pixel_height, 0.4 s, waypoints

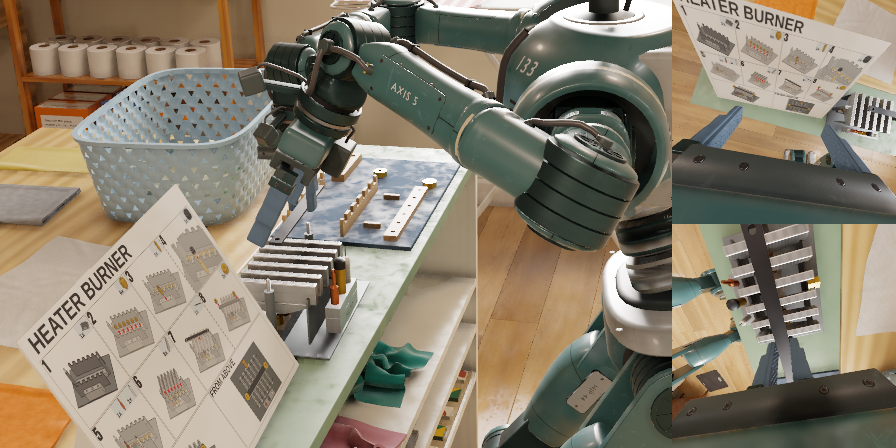R -84 633 1540, 1 100 -1, -97 1 26, 17. L -92 480 1141, -46 88 11, 25 1 97, 110. Base. Camera 792, -2 40 92, 100 5 0

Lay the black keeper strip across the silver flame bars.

R294231127500500501483 L276211313
